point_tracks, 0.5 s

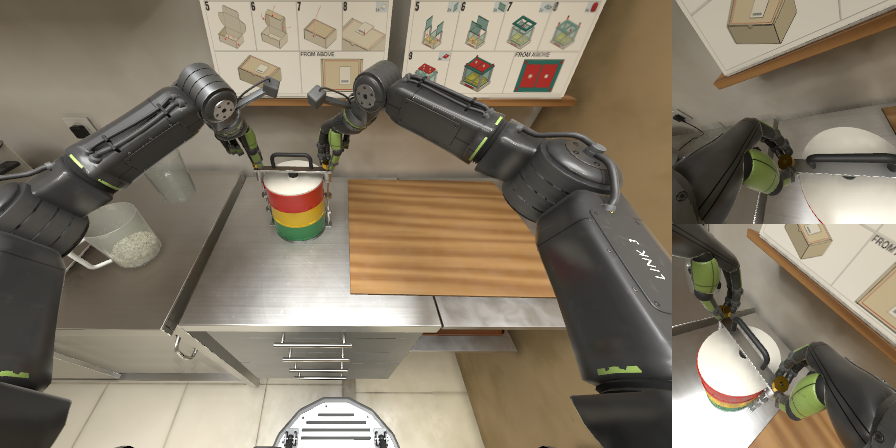R -19 -152 582, -17 74 65, -41 -65 64, 16, tips 14 32 123, 24 64 125, 6 62 124, -10 40 64, -21 39 58. L -198 -158 584, 17 62 76, 42 65 -63, 16, tips 17 -32 124, 24 -62 125, 6 -64 125, -10 -40 63, -21 -39 57. Base. Head 0 46. Camera 539, 0 -69 -72
0: (335.6, 111.6, 0.504)
1: (330.2, 165.6, 0.571)
2: (324.6, 158.7, 0.594)
3: (0.014, 0.032, 0.123)
4: (0.024, 0.064, 0.125)
5: (0.006, 0.062, 0.124)
6: (-0.010, 0.040, 0.064)
7: (-0.021, 0.039, 0.058)
10: (231.7, 112.9, 0.493)
11: (257.7, 163.4, 0.573)
12: (254.7, 156.5, 0.596)
13: (0.017, -0.032, 0.124)
14: (0.024, -0.062, 0.125)
15: (0.006, -0.064, 0.125)
16: (-0.010, -0.040, 0.063)
17: (-0.021, -0.039, 0.057)
base: (0.000, 0.000, 0.000)
head: (0.000, 0.800)

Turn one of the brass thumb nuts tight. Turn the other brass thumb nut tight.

0: (335.0, 114.9, 0.489)
1: (324.6, 163.7, 0.575)
2: (328.6, 159.9, 0.587)
3: (0.018, 0.054, 0.115)
4: (0.021, 0.050, 0.121)
5: (0.006, 0.051, 0.120)
6: (-0.010, 0.040, 0.059)
7: (-0.021, 0.039, 0.055)
10: (233.3, 109.2, 0.505)
11: (252.4, 162.1, 0.576)
12: (258.2, 157.9, 0.589)
13: (0.015, -0.045, 0.120)
14: (0.022, -0.055, 0.122)
15: (0.006, -0.056, 0.121)
16: (-0.010, -0.041, 0.058)
17: (-0.021, -0.040, 0.053)
base: (0.000, 0.000, -0.001)
